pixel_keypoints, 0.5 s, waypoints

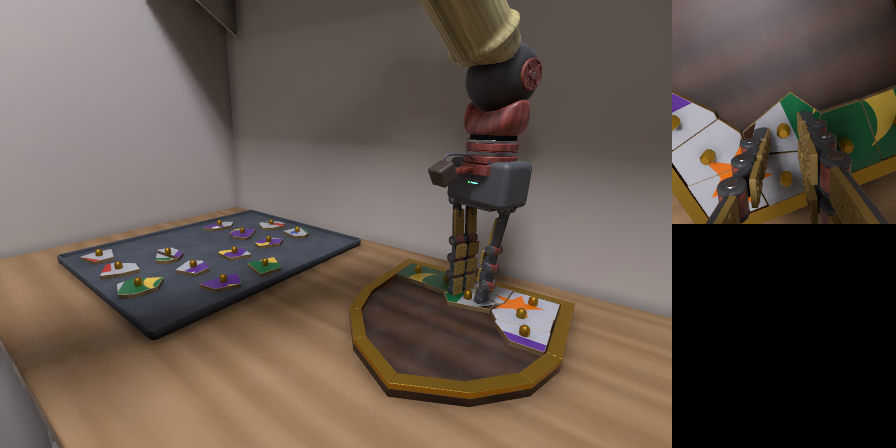R 198 87 502, -1 96 29, -49 -26 83, 23. Base. Camera 265, 1 -96 -29

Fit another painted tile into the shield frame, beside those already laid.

R603419517607547519584533513 B500500500
